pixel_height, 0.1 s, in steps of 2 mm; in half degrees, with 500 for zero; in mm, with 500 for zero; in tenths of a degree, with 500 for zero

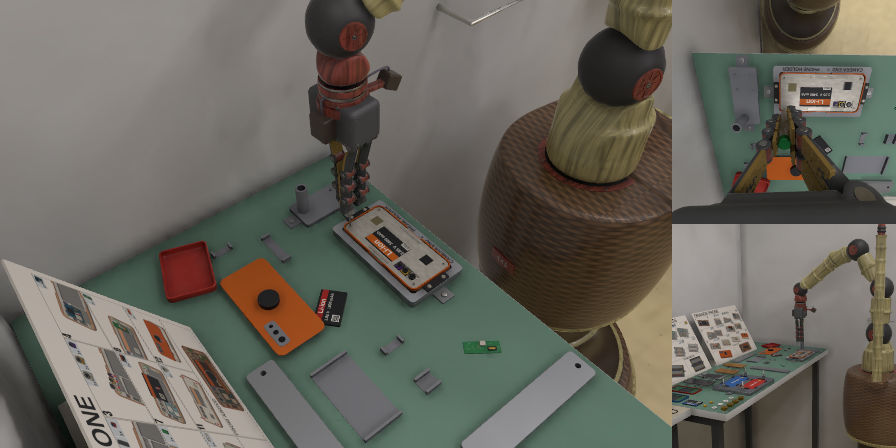R -7 625 661, 1 100 0, 65 -1 -76, 10. Base. Camera 1567, -3 72 69, 100 4 0

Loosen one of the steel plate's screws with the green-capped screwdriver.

R347195470500440500490 B500500500
